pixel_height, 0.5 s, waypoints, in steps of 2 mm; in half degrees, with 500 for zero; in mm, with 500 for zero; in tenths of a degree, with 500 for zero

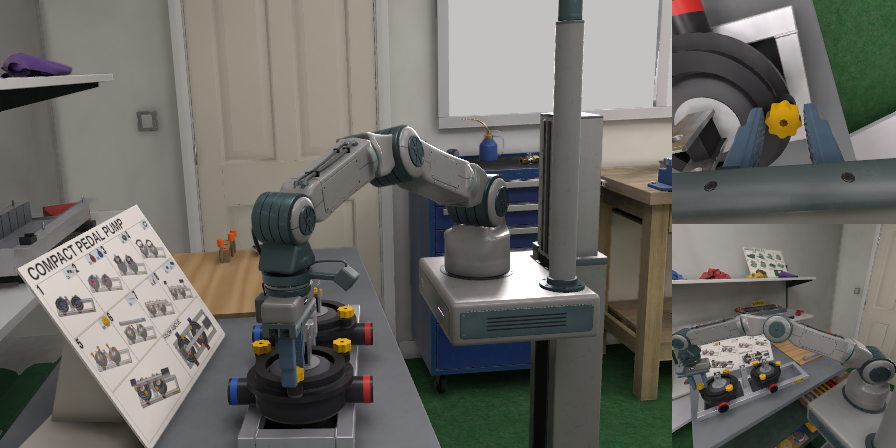R -78 423 926, 0 100 0, -20 1 -98, 33. Base. Camera 1399, -1 22 98, 100 4 0

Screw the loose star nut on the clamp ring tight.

R292370488499391500500 B500500500
